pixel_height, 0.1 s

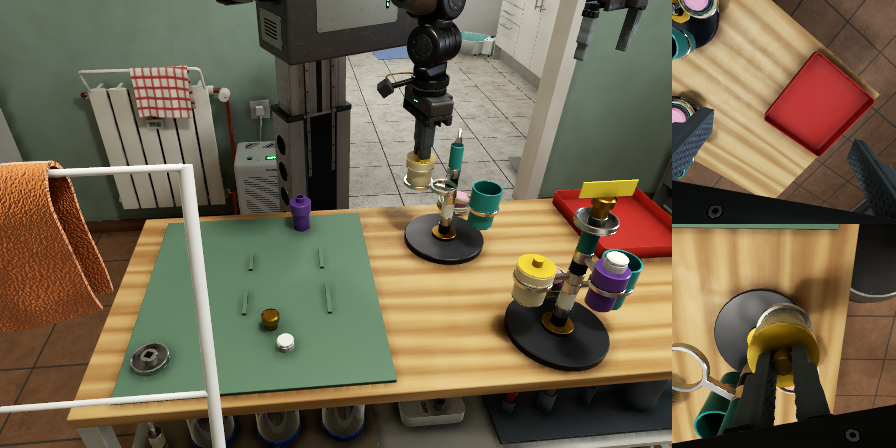R 173 443 876, 0 100 -1, -33 1 95, 15. L 493 254 915, 0 100 0, 87 0 50, 110. Base. Camera 647, 0 58 81, 100 0 0

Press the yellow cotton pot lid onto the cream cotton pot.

R420159184500500500486 L602047393 B500500500
